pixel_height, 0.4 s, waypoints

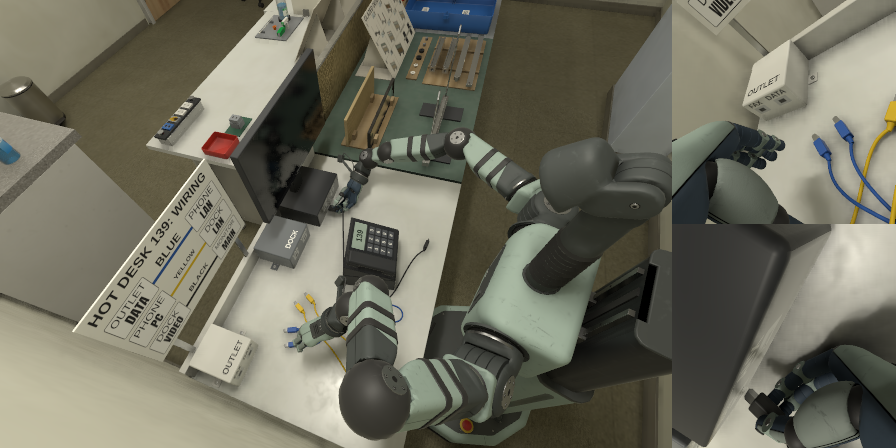R -90 902 648, -67 -5 -74, 2 100 -8, 5, tips 12 29 105, 17 47 102, 3 46 104, -8 28 56. L -127 835 210, 0 100 6, 96 -2 29, 81, tips 13 11 103, 18 -89 104, 3 -89 106, -11 -90 102. Base. Camera 942, -8 84 54, 100 10 0

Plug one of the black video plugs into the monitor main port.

R334206040500500500495t501524490i499489496m501489494r500500500 L318335091500500500500t500500500i500500500m500500500r500500500 B500500500
